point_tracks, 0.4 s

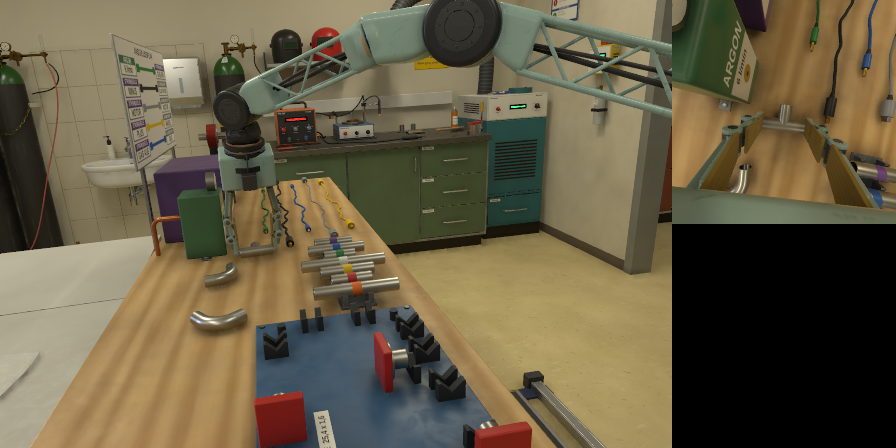R -199 45 1146, 1 87 50, 97 -13 20, 79. Base. Camera 394, -6 -96 -29
0: (249.5, 197.7, 1.086)
1: (234.0, 243.9, 1.136)
2: (274.5, 238.5, 1.156)
base: (0.000, 0.000, 0.000)

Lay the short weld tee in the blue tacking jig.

0: (250.0, 186.7, 1.073)
1: (235.5, 233.4, 1.123)
2: (272.4, 229.0, 1.143)
